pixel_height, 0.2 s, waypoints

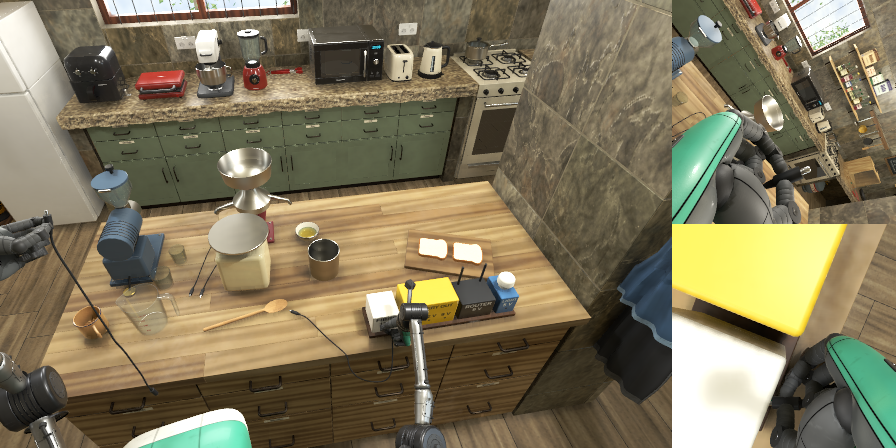R 145 1128 721, -71 67 22, 70 71 8, 0, tips 15 36 105, 18 57 110, 7 45 62, -10 43 56, -22 41 51. L -493 452 509, 84 -4 54, 51 -28 -81, 1, tips 17 -35 106, 19 -56 108, 6 -46 63, -10 -44 56, -23 -42 51. Base. Camera 1170, -1 67 74, 100 1 0

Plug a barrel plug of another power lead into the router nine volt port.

R383329043499500500501t505520488i505478483m500500502r500500500l500500500 L055222718t501491495i501508495 B500500500
